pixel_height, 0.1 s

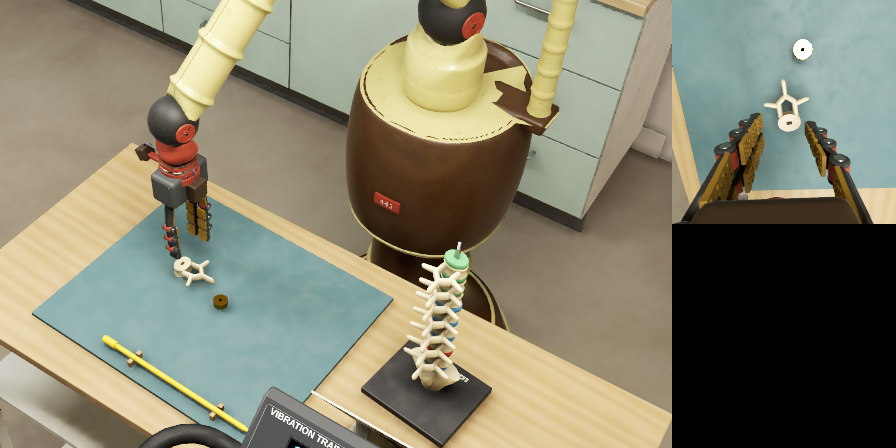R -201 1320 1239, 2 100 1, -57 2 -82, 51. Base. Camera 1417, 4 72 70, 100 -5 0

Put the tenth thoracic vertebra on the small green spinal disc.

R181244076500490502500 B500500500
